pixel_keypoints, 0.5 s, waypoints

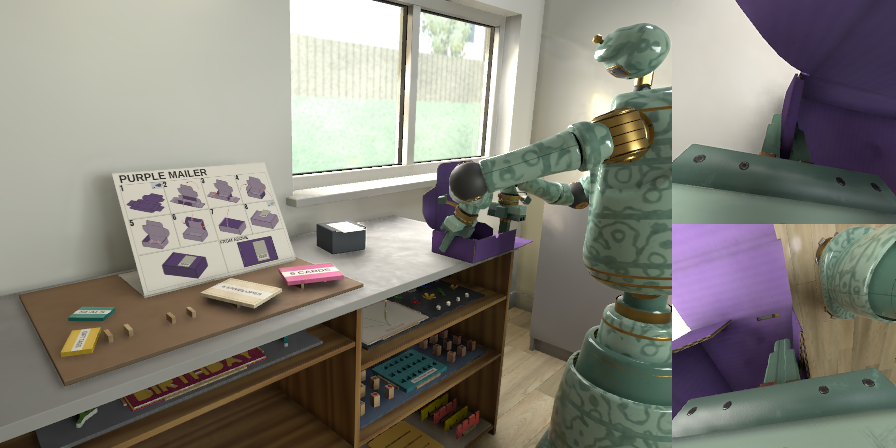R 553 51 1515, -7 98 21, 66 20 -73, 0. L 349 74 1457, -32 76 56, 76 -15 63, 9. Base. Camera 440, 1 -97 -23

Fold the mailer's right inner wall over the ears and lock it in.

R675458534661506542677513523 L625492501609535499606536503 B500500500
